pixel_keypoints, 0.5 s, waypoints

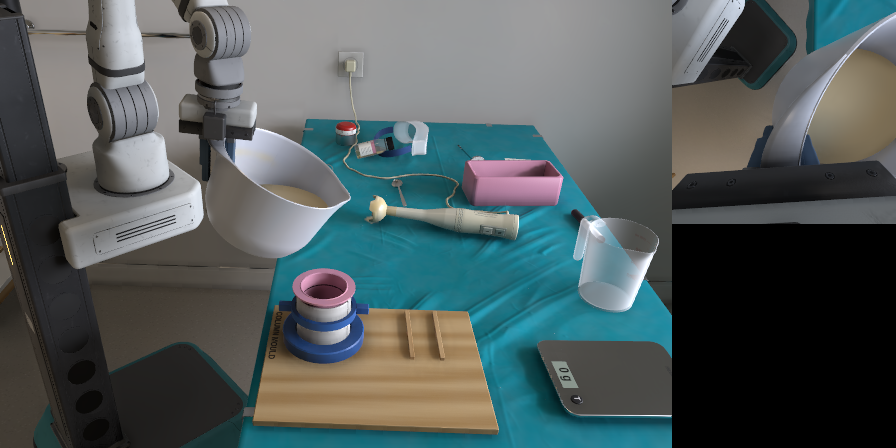R -192 -82 973, -12 85 51, 99 11 6, 24. Base. Camera 701, 2 -87 -49

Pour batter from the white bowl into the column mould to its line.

R347369507340469508352473504 B500500500
